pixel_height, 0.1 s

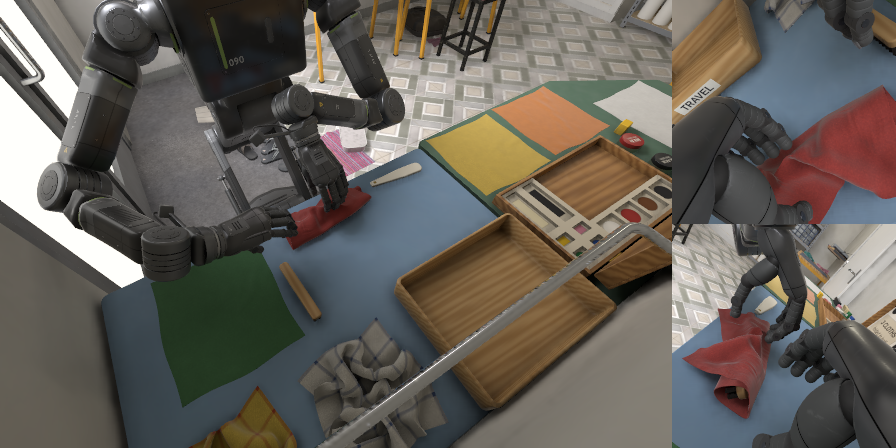R -149 576 375, 32 91 25, 72 -41 56, 65, tips 15 7 124, 21 87 125, 4 86 126, -13 87 122, -27 89 109. L -49 607 501, 3 100 -4, -57 5 82, 50, tips 15 -14 124, 21 -79 126, 4 -79 125, -13 -80 122, -28 -82 109. Base. Camera 663, -2 82 57, 100 2 0

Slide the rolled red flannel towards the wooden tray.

R271233085505500493501t500500500i500500500m500499500r500500500l500499500 L325192075501498501516t500510500i500490499m500490500r500490500l500490499 B500500500
